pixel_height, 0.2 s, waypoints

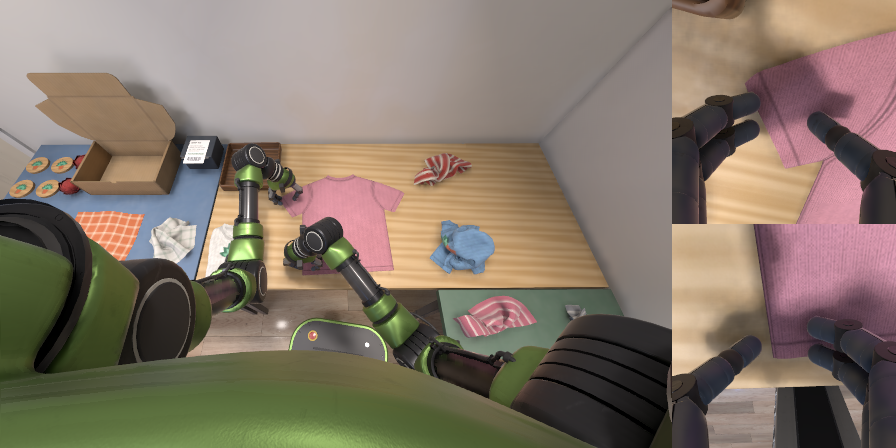R -99 785 249, 0 100 0, 100 0 6, 35, tips 0 -26 145, 12 25 146, -12 25 146. L -178 785 501, -1 100 0, 98 0 18, 35, tips 0 27 145, 12 -26 146, -12 -26 146. Base. Head 9 63. Camera 813, 0 89 45, 100 0 0

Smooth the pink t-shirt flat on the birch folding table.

R304265026500500500501t500500500i500500500m500500500 L286198025500500500501t500501500i500500500m500500500 B500500500
